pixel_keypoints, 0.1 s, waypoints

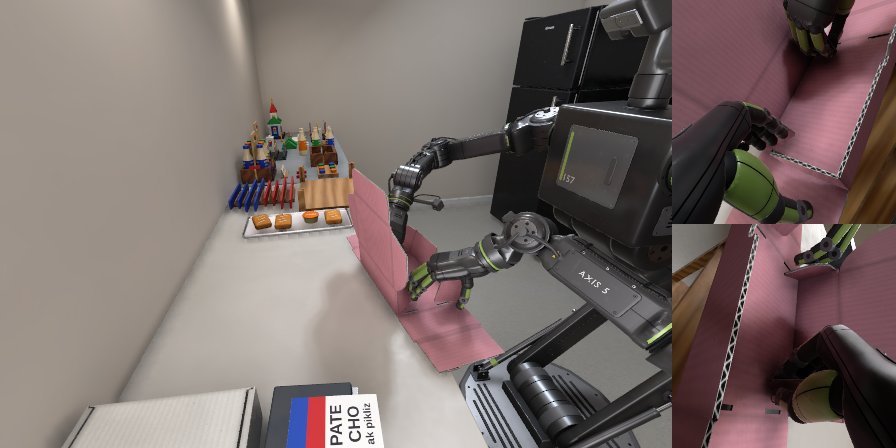R 119 90 835, -39 81 43, -10 43 -90, 0, tips 14 42 124, 20 54 125, 4 53 125, -12 53 120, -28 54 108. L 213 150 661, -8 86 50, 91 27 -32, 72, tips 15 -3 125, 21 -90 126, 4 -90 125, -12 -91 122, -27 -93 108. Base. Camera 1312, -5 -90 -44

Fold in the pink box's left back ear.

R565501508543550513543559505t506536480i499480490m501491496r500497498l500500500 L596522561601597565562583542t500500500i499500500m500499500r500500500l500500500 B500500500
